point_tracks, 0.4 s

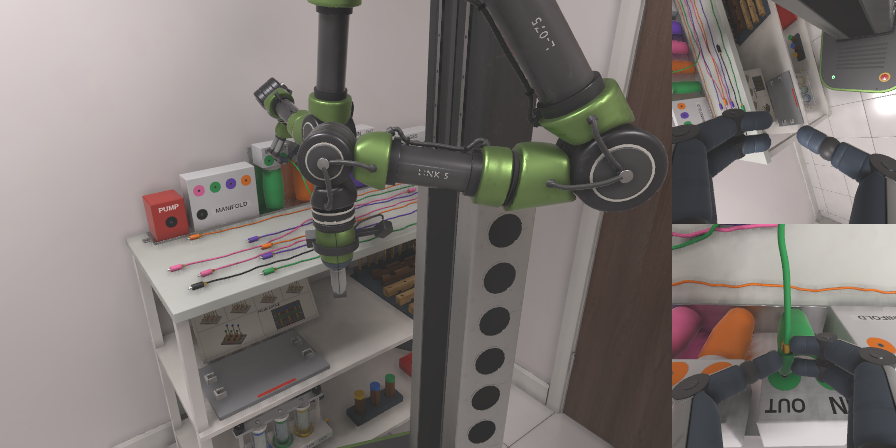R -154 -199 1500, -11 82 56, -76 29 -58, 5, tips 0 -9 126, 12 13 131, -12 13 131. L 0 71 793, 1 45 89, 10 89 -45, 21, tips 0 20 130, 12 -18 131, -12 -18 131. Base. Camera 591, -4 -92 -40
0: (288.4, 124.6, 1.433)
1: (289.5, 159.4, 1.507)
2: (283.0, 161.0, 1.493)
3: (0.000, -0.009, 0.126)
4: (0.012, 0.013, 0.131)
5: (-0.012, 0.013, 0.131)
10: (334.0, 234.8, 0.685)
11: (336.2, 277.0, 0.783)
12: (333.8, 254.1, 0.802)
13: (0.000, 0.020, 0.130)
14: (0.012, -0.018, 0.131)
15: (-0.012, -0.018, 0.131)
base: (0.000, 0.000, 0.000)

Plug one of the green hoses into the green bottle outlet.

0: (284.9, 122.8, 1.451)
1: (285.4, 157.5, 1.523)
2: (280.3, 158.8, 1.512)
3: (0.000, 0.002, 0.119)
4: (0.012, 0.001, 0.124)
5: (-0.012, -0.001, 0.123)
10: (334.8, 235.3, 0.684)
11: (336.9, 277.5, 0.782)
12: (334.5, 254.6, 0.800)
